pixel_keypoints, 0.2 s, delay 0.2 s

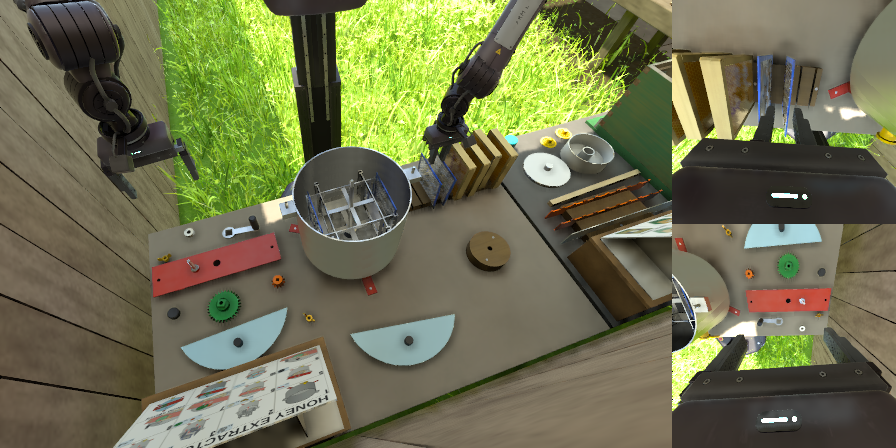R -340 -82 664, 1 53 85, -93 33 -19, 110. L 305 -199 1016, 1 53 85, -95 27 -15, 25. Base. Camera 945, -1 -53 -85

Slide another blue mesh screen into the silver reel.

R296368500361421500294451500 L610356503593403502606398502 B500500500
